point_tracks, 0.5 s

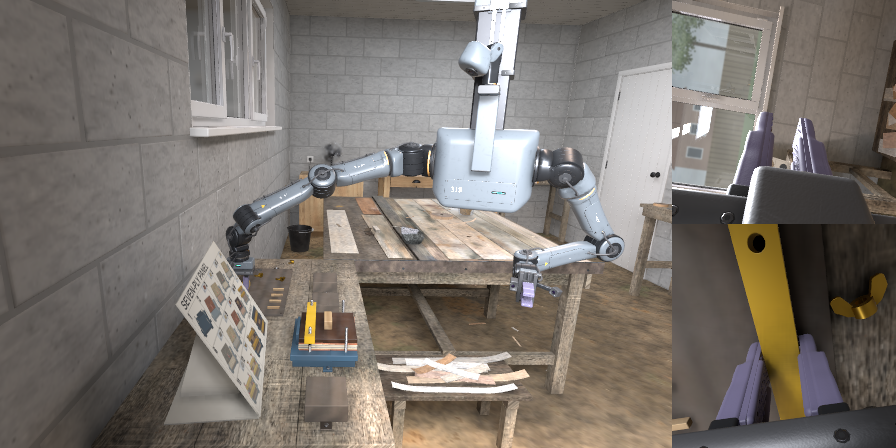R -332 239 1396, -3 97 24, -100 -2 -2, 26. L 540 210 1125, -39 22 -89, -3 97 25, 20. Base. Camera 597, 3 -97 -24
0: (238.8, 258.8, 1.367)
1: (246.5, 291.5, 1.396)
2: (233.2, 291.3, 1.395)
10: (525.1, 282.5, 1.232)
11: (525.6, 304.1, 1.130)
12: (527.7, 291.0, 1.120)
base: (0.000, 0.000, 0.000)

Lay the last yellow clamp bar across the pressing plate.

0: (239.6, 254.7, 1.364)
1: (243.6, 287.5, 1.393)
2: (237.7, 287.4, 1.393)
10: (525.2, 282.5, 1.232)
11: (525.6, 304.1, 1.129)
12: (527.7, 291.0, 1.119)
